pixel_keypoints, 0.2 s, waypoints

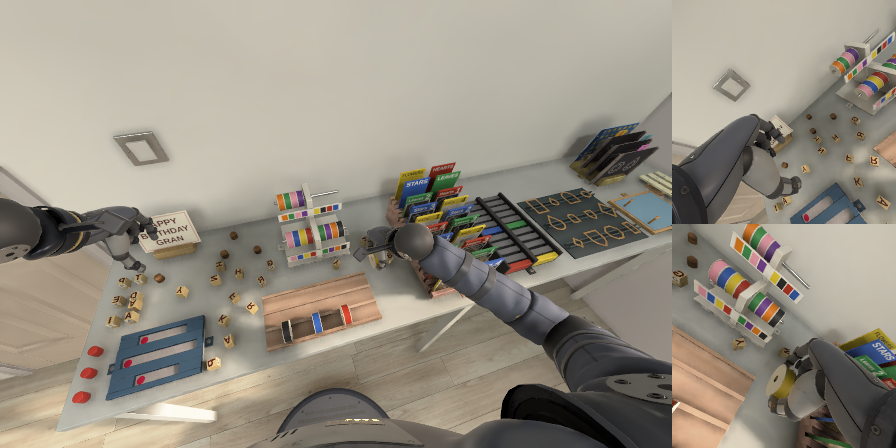R 109 92 689, 1 66 75, -28 -72 64, 30, tips 15 16 124, 15 78 125, 6 44 64, -10 42 57, -22 42 52. L -368 50 479, 0 64 77, 13 76 -63, 38, tips 15 -10 124, 15 -83 125, 6 -43 74, -10 -41 66, -22 -40 59. Base. Camera 1506, 0 -64 -77

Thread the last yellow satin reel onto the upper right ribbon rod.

R538479540536531541532516527t501518497i502482497m500501499r500500499l500500499 L266473500304558496316517503t500500500i500500500m500500500r500500499l500500500
